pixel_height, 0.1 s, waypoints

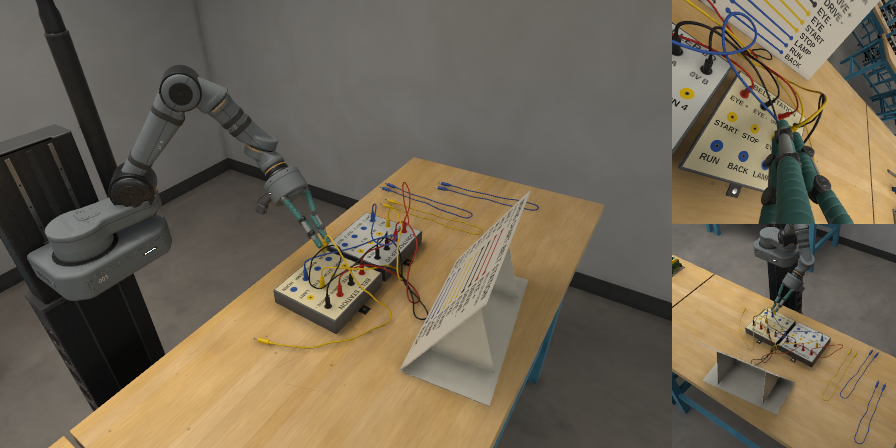R -75 683 933, 50 65 -58, 42 -76 -49, 14. Base. Camera 832, -3 56 83, 100 5 0

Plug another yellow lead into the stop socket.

R322247129492499492486 B500500500
